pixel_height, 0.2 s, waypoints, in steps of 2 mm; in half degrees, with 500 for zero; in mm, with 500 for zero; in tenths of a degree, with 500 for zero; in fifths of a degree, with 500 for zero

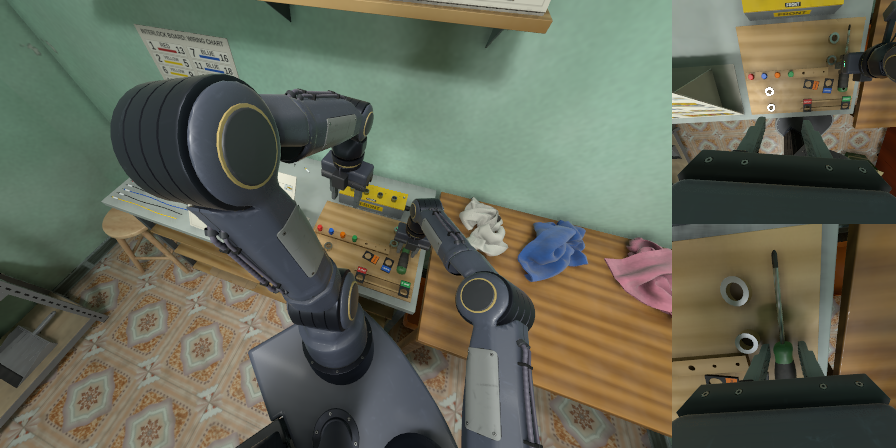R 246 755 404, -2 100 -4, 94 0 -35, 39. L 25 479 412, 0 100 0, 88 0 -48, 52. Base. Head 60 55. Camera 1557, 0 82 57, 100 0 0

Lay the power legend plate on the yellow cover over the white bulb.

R406248408 L347201534500500500508 B500500500
